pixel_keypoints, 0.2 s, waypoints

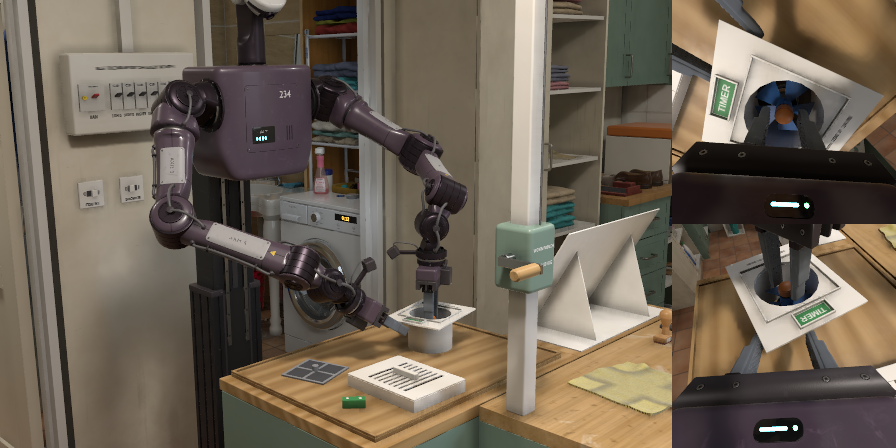R 130 227 1797, 72 47 50, 49 16 -86, 55. L 215 207 1831, 1 98 19, 32 -19 93, 35. Base. Camera 648, -2 -98 -20

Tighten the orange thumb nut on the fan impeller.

R519616500 L594558500596629500591640500 B500500500
